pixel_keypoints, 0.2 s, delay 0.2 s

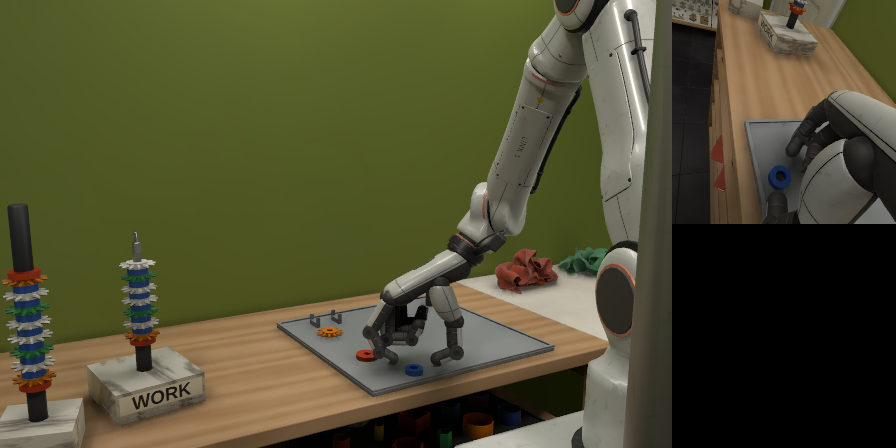R 127 229 1082, -2 100 -2, -99 -1 12, 30, tips 23 31 156, 23 102 158, 9 62 105, -14 57 94, -31 55 84. Base. Camera 448, -1 -98 -19

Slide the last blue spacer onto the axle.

R577608501589718502563717501t501505498i501494498m500500500r500500500l500500500 B500500500
